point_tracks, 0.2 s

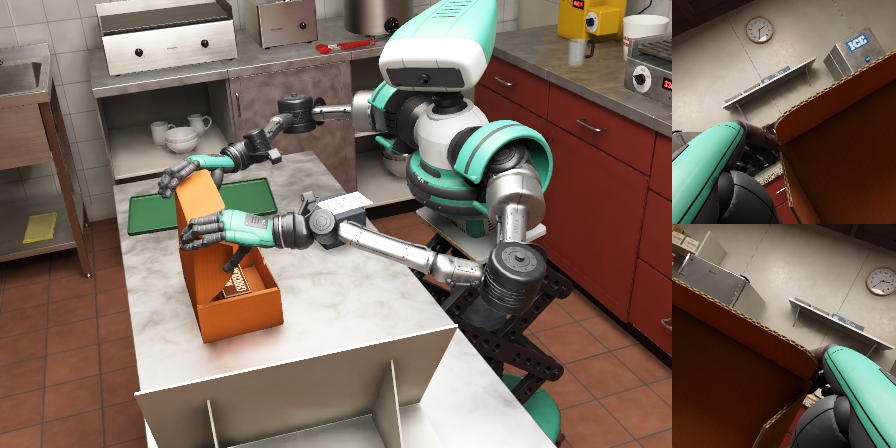R -309 -43 1500, -42 89 -18, -61 -43 -66, 81, tips 13 -2 124, 21 96 125, 4 92 125, -12 94 122, -28 94 107. L -231 49 1313, -70 58 42, 72 58 40, 82, tips 14 2 125, 20 -98 125, 4 -93 126, -12 -94 122, -28 -93 108. Base. Camera 842, -6 -88 -47
0: (211.8, 151.5, 1.522)
1: (203.4, 212.7, 1.534)
2: (166.7, 190.9, 1.467)
3: (0.013, -0.002, 0.124)
4: (0.021, 0.096, 0.125)
5: (0.004, 0.092, 0.125)
6: (-0.012, 0.094, 0.122)
7: (-0.028, 0.094, 0.107)
10: (250.6, 211.2, 1.263)
11: (229.2, 265.9, 1.333)
12: (184.9, 234.2, 1.293)
13: (0.014, 0.002, 0.125)
14: (0.020, -0.098, 0.125)
15: (0.004, -0.093, 0.126)
16: (-0.012, -0.094, 0.122)
17: (-0.028, -0.093, 0.108)
base: (0.000, 0.000, 0.000)

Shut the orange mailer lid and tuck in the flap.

0: (214.6, 154.2, 1.534)
1: (207.9, 214.7, 1.536)
2: (175.7, 195.4, 1.472)
3: (0.015, 0.006, 0.124)
4: (0.021, 0.098, 0.125)
5: (0.004, 0.087, 0.125)
6: (-0.012, 0.088, 0.122)
7: (-0.028, 0.090, 0.109)
10: (255.4, 217.5, 1.265)
11: (233.1, 266.3, 1.342)
12: (194.0, 236.8, 1.309)
13: (0.015, -0.008, 0.125)
14: (0.021, -0.099, 0.126)
15: (0.004, -0.088, 0.126)
16: (-0.012, -0.088, 0.122)
17: (-0.028, -0.088, 0.109)
